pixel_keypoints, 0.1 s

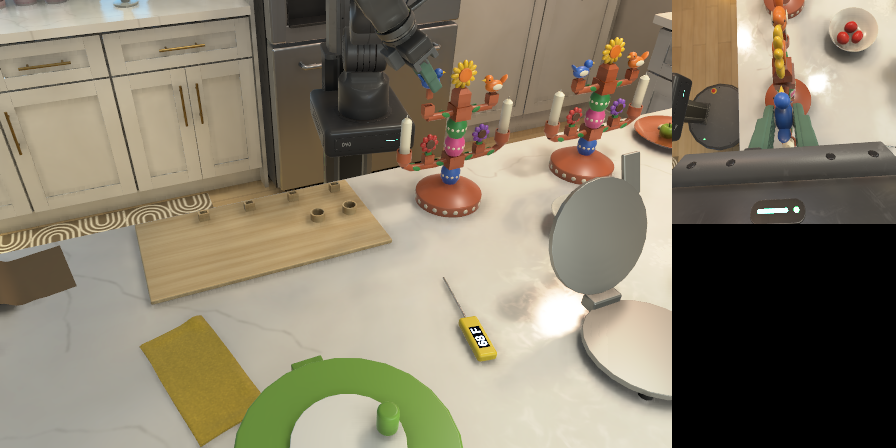R 173 -262 1072, 53 52 67, 39 55 -74, 20. Base. Camera 1613, 0 -81 -59

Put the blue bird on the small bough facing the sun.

R563220503589287496595294510 B500500500
